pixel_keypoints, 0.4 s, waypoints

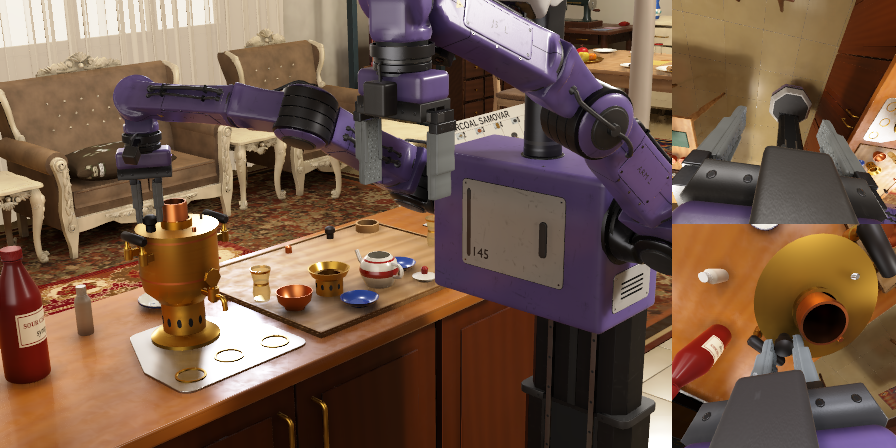R -339 -17 1765, 4 96 29, 99 -8 14, 24. L 76 -50 1087, 3 96 29, -69 -19 70, 94. Base. Camera 1684, -3 -96 -29

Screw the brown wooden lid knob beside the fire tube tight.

R308391501312484507316488495 L564272501529420500604445500
